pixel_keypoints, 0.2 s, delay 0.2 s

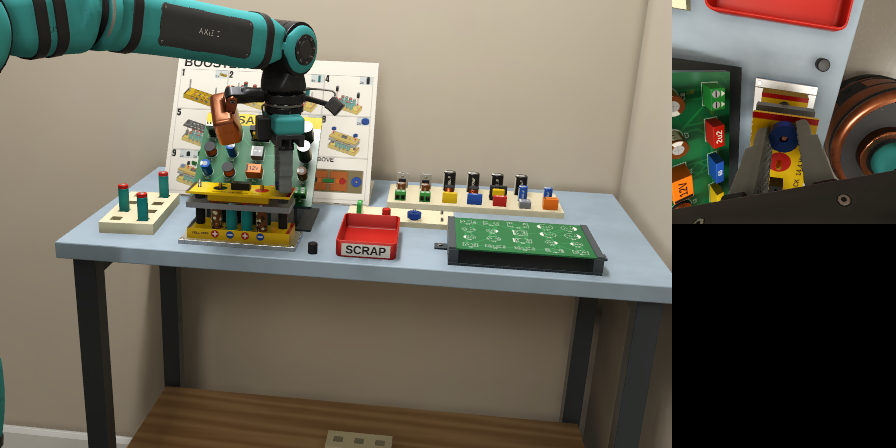R -89 -69 1322, -3 95 32, 25 31 -92, 24. Camera 1312, 3 -95 -32

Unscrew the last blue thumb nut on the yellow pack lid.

R447332500437432501457443499
